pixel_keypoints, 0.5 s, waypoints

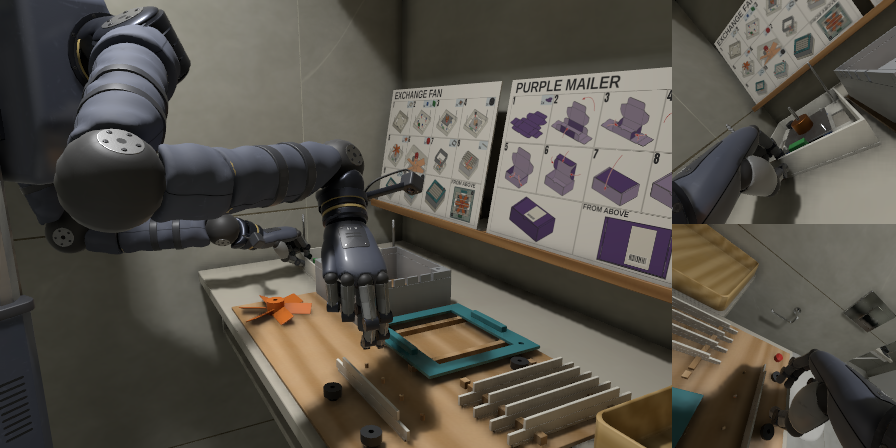R 40 133 657, 3 97 23, 18 22 -96, 33, tips 14 23 124, 24 70 126, 7 71 125, -10 41 66, -21 39 60. L -81 98 1251, 44 77 46, -68 62 -39, 0, tips 13 -52 119, 16 -62 124, 7 -45 63, -10 -43 56, -22 -42 51. Base. Camera 1189, -3 -98 -22

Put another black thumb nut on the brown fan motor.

R533604395535736399534770397t500500500m500500500r500500500l501500499 L441507503462568502468561502t512472481i515554458r500500500l500500500 B500500500
